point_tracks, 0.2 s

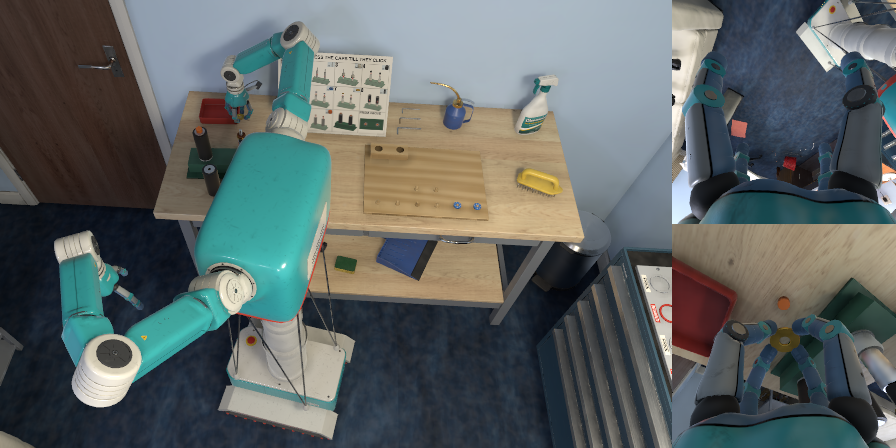R -352 -397 1992, -3 57 82, -23 80 -56, 26, tips 0 -19 123, 20 0 123, 0 21 123, -20 0 123. L -527 175 1267, -3 57 82, 23 -80 56, 126, tips 0 73 123, 73 0 123, 0 -73 123, -73 0 123. Base. Camera 1552, 3 -56 -83
0: (235.0, 89.6, 1.893)
1: (241.1, 110.5, 2.005)
2: (237.0, 119.1, 1.979)
3: (0.000, -0.019, 0.123)
4: (0.020, 0.000, 0.123)
5: (0.000, 0.021, 0.123)
6: (-0.020, 0.000, 0.123)
10: (92.0, 272.6, 1.168)
11: (123.1, 271.5, 1.308)
12: (94.3, 326.3, 1.226)
13: (0.000, 0.073, 0.123)
14: (0.073, 0.000, 0.123)
15: (0.000, -0.073, 0.123)
16: (-0.073, 0.000, 0.123)
base: (0.000, 0.000, 0.000)

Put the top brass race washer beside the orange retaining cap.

0: (236.3, 97.5, 1.929)
1: (241.5, 118.8, 2.037)
2: (238.8, 124.7, 2.020)
3: (0.000, -0.017, 0.123)
4: (0.018, 0.000, 0.122)
5: (0.000, 0.018, 0.122)
6: (-0.017, 0.000, 0.122)
10: (92.0, 272.5, 1.168)
11: (123.1, 271.4, 1.308)
12: (94.3, 326.2, 1.226)
